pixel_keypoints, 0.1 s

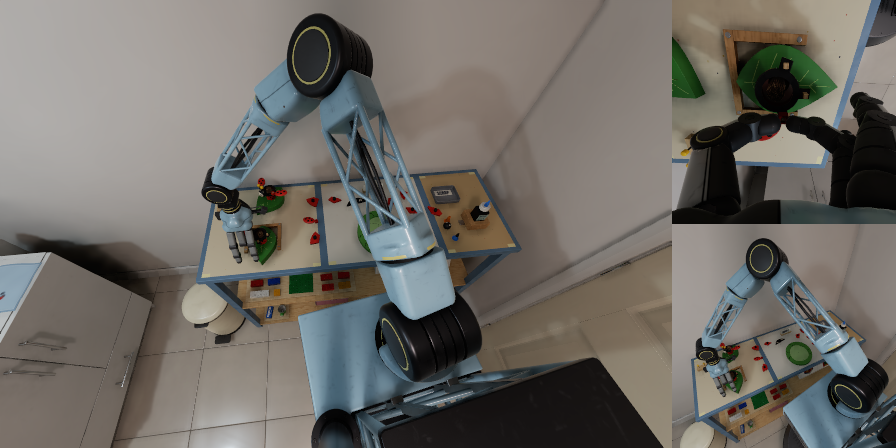R -327 42 961, 2 55 84, 11 83 -55, 6, tips 0 -16 158, 30 95 176, 0 13 161, -30 94 176. Camera 1773, 0 -55 -83

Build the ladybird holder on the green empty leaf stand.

R402488500413509503412522497t500499500i500500500m500501500r500501500
